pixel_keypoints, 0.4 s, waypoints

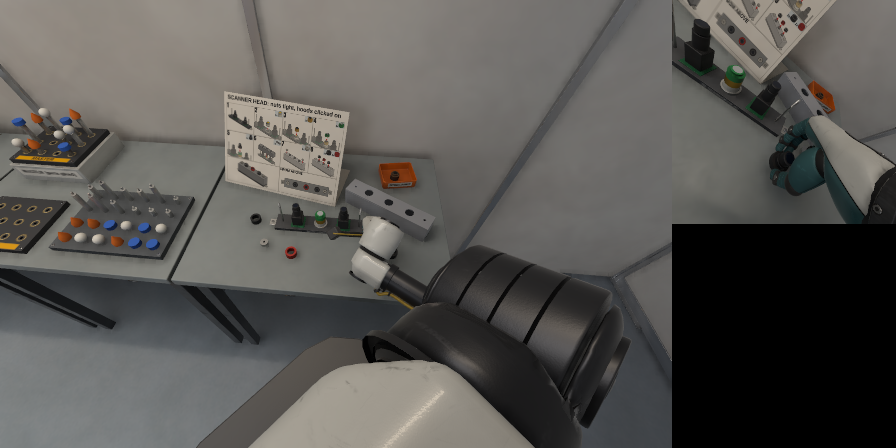R 90 59 789, 1 60 80, 10 -80 59, 25, tips 15 24 125, 24 64 125, 6 65 126, -10 40 60, -21 40 54. Base. Head -41 53. Camera 1539, 0 -60 -80

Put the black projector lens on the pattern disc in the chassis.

R511449475509500484511487473t501518495i499492498m500492497r500501497l500501497 B500500500
